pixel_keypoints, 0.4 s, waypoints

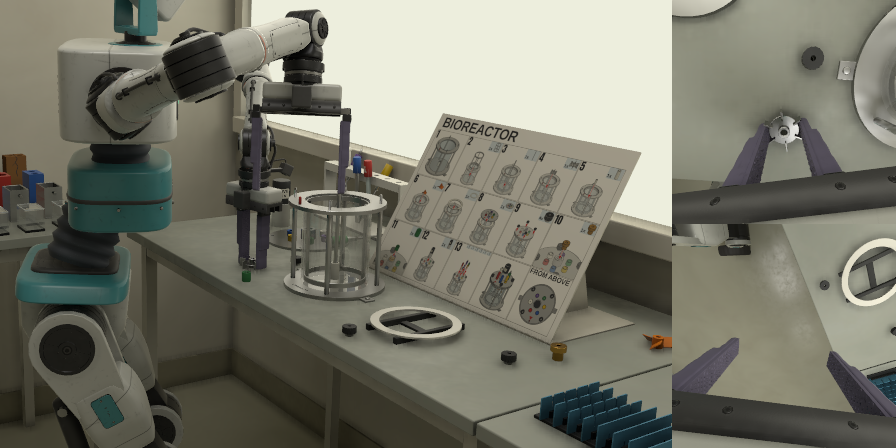R -61 -64 1605, -4 100 -2, 100 4 1, 128. L -181 79 2110, -4 97 24, 74 19 -65, 44. Base. Camera 607, 4 -97 -24

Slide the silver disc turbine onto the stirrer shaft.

R464333500 L418458497421540503413536491 B500500500
